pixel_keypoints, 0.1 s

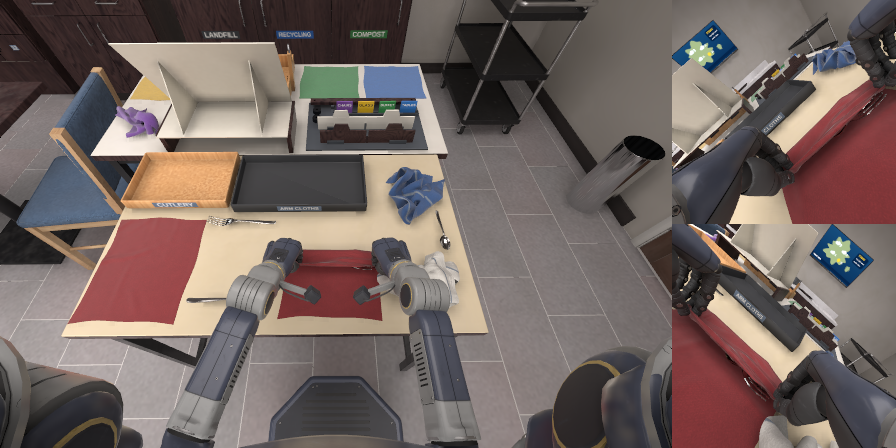R 105 99 739, -5 35 93, -20 -92 34, 0, tips 15 38 124, 21 49 125, 4 47 125, -12 47 122, -28 49 110. L -102 100 745, 5 35 94, -20 92 -33, 0, tips 15 -41 125, 21 -54 126, 4 -50 126, -13 -47 122, -28 -49 110. Base. Head 0 56. Camera 707, 0 -56 -83

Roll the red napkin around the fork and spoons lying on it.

R550541503541565502539554503t502516494i499491497m500497498r500501500l500500500 L451540505459565503460554504t501482493i499510497m500505498r500500500l500500500 B500500500
